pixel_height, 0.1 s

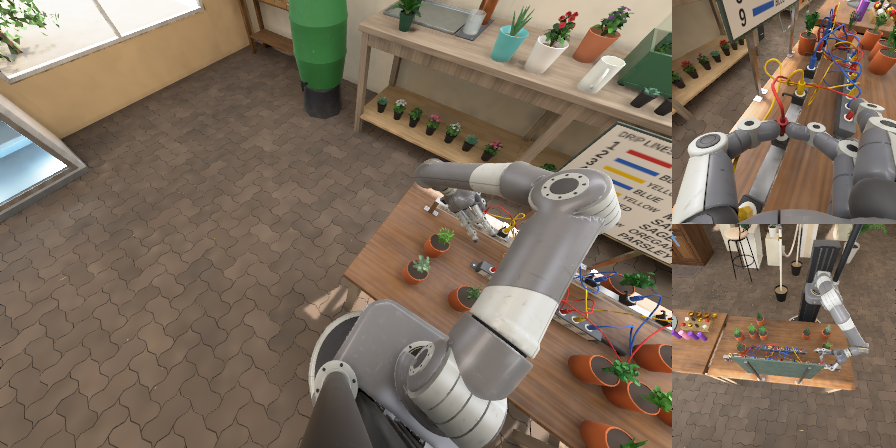R 551 714 446, 83 48 -27, -31 0 -95, 6, tips 0 -17 159, 30 95 176, 0 12 160, -30 103 174. Base. Head 35 61. Camera 858, 0 87 49, 100 0 0

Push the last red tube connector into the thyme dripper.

R481213139500500500494t500517489i500501500m500475483r500505496 B500500500
